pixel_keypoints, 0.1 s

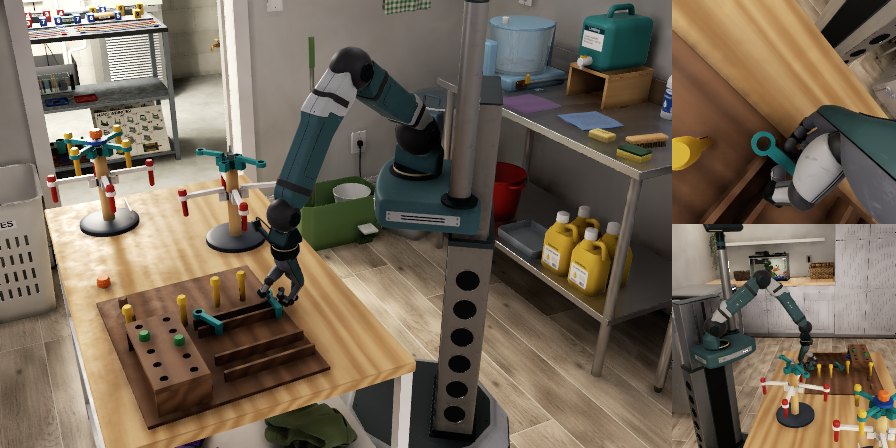R -152 189 1695, -52 85 11, 70 35 62, 12, tips 17 28 107, 17 66 108, 6 44 74. Base. Camera 978, 0 -89 -46

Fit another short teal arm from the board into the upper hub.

R461554500431616501439620499t501504500i500495500m500500500 B500500500
